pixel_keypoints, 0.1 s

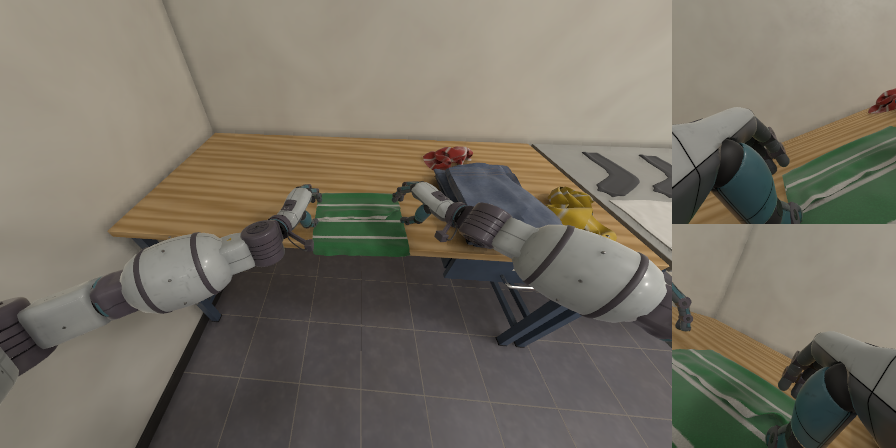R 212 -49 723, -37 24 90, -25 -96 16, 50, tips 21 23 153, 30 93 155, 5 93 154. L -67 -45 725, 32 11 94, -7 99 -10, 51, tips 21 -22 153, 30 -93 155, 5 -93 154. Base. Head 5 45. Camera 1326, 0 -71 -71

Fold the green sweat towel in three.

R593459492569495493562460495t500500500m500500500 L460467494477493496478465494t500500500i500500500m500499501 B500500500
